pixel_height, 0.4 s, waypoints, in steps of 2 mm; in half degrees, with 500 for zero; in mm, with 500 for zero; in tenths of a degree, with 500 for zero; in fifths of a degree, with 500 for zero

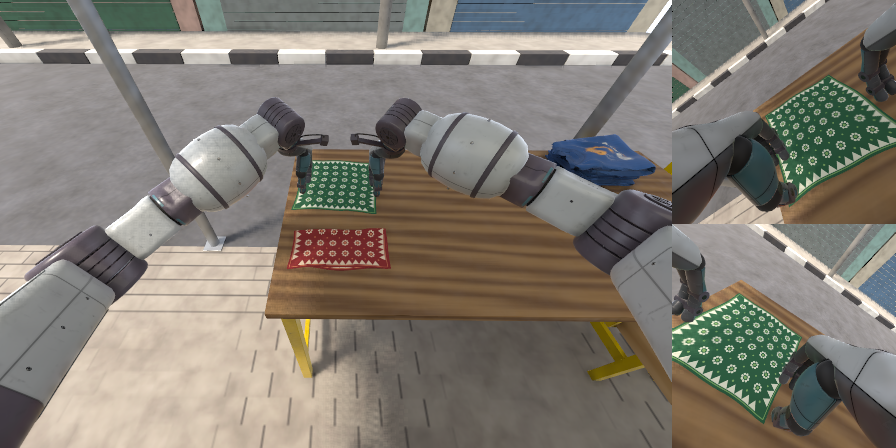R 124 528 635, -1 98 -18, 4 18 98, 40, tips 21 28 153, 30 88 155, 6 88 154. L -100 526 647, -1 99 -15, -5 -15 -99, 40, tips 21 -28 153, 30 -88 155, 6 -88 155. Base. Head 0 48. Camera 1416, 0 74 67, 100 0 0

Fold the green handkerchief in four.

R372176434516503499501t500500500i500500500m500500500 L305171436513503499499t500500500 B500500500 E499500
